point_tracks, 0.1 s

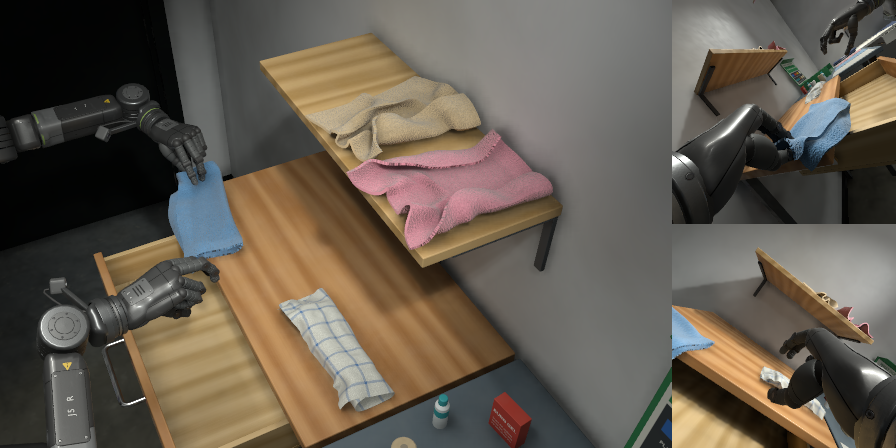R -223 110 1182, 55 24 80, 57 -81 -16, 59, tips 15 10 125, 24 84 125, 6 84 125, -10 40 66, -21 39 59. L -289 -96 1524, 49 85 17, -55 15 82, 3, tips 14 -34 125, 25 -52 126, 6 -51 126, -10 -43 56, -22 -42 51. Base. Camera 1771, -1 -73 -68
0: (137.6, 278.5, 1.086)
1: (182.0, 311.3, 1.188)
2: (208.8, 272.0, 1.176)
3: (0.015, 0.010, 0.125)
4: (0.024, 0.084, 0.125)
5: (0.006, 0.084, 0.125)
6: (-0.010, 0.040, 0.066)
7: (-0.021, 0.039, 0.059)
10: (163.4, 125.0, 1.503)
11: (192.3, 177.2, 1.533)
12: (196.7, 175.0, 1.514)
13: (0.014, -0.034, 0.125)
14: (0.025, -0.052, 0.126)
15: (0.006, -0.051, 0.126)
16: (-0.010, -0.043, 0.056)
17: (-0.022, -0.042, 0.051)
base: (0.000, 0.000, 0.000)

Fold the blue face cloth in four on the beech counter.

0: (133.7, 269.9, 1.112)
1: (174.8, 306.5, 1.214)
2: (204.8, 262.7, 1.203)
3: (0.015, 0.005, 0.124)
4: (0.024, 0.089, 0.125)
5: (0.006, 0.088, 0.125)
6: (-0.010, 0.040, 0.065)
10: (164.0, 124.5, 1.504)
11: (192.8, 176.9, 1.531)
12: (196.4, 174.9, 1.515)
13: (0.017, -0.061, 0.115)
14: (0.021, -0.038, 0.120)
15: (0.005, -0.039, 0.120)
16: (-0.010, -0.044, 0.055)
17: (-0.021, -0.041, 0.051)
